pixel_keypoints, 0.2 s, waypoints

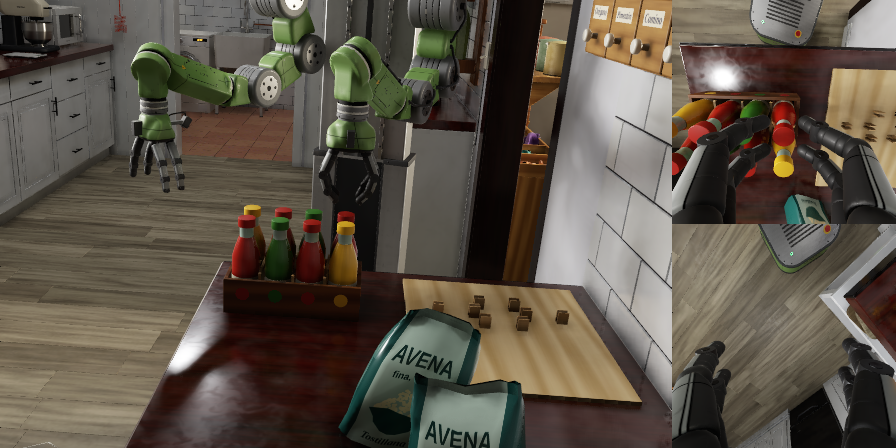R -409 -105 1552, -6 94 33, 69 28 -67, 126, tips 18 -74 147, 18 74 147, -18 74 147, -18 -74 147. L 23 -58 1332, -5 94 33, 100 7 -2, 31, tips 19 23 146, 18 -24 147, -18 -23 147, -18 24 146. Base. Camera 604, 6 -94 -33

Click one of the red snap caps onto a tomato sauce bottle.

R319352500i500500500m500500500r500500500 L514368501520460501500457501t500495500i500505500m500505500r500496500 B500500500
